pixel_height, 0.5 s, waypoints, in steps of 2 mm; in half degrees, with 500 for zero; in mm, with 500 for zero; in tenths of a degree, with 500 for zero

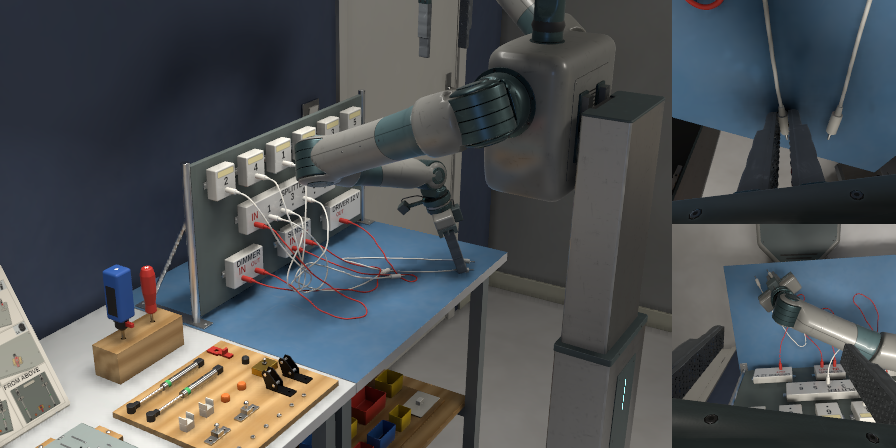R 241 442 2104, -1 100 1, -71 0 -71, 128. L 303 992 2110, 35 94 0, 0 0 100, 10. Base. Camera 1909, 0 38 92, 100 1 0

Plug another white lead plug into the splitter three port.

R443046733 L451244488500472500490 B500500500
